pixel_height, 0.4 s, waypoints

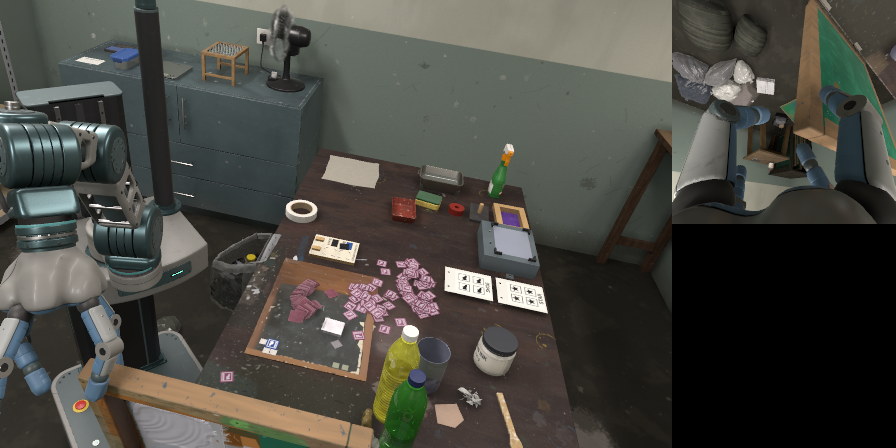R -253 513 368, 16 86 -48, 92 -31 -24, 58, tips 0 -38 157, 74 0 161, 0 39 158, -98 0 155. Camera 1006, 7 57 82, 99 -12 0

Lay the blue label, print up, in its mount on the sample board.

R098329513501500499501t500499501i500500500m500500500r500500500
